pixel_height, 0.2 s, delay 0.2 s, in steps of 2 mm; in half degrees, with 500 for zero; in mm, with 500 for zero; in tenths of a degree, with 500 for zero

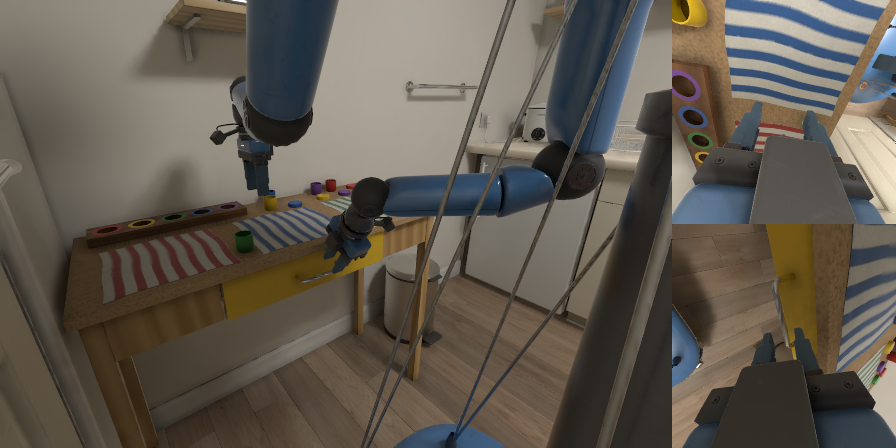R -10 347 665, -33 83 46, -48 -56 67, 30. L -204 196 787, 0 100 0, 58 0 -82, 60. Base. Camera 1078, -1 36 93, 100 2 0

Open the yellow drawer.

R332262363500500500497 L257187441 B500500500
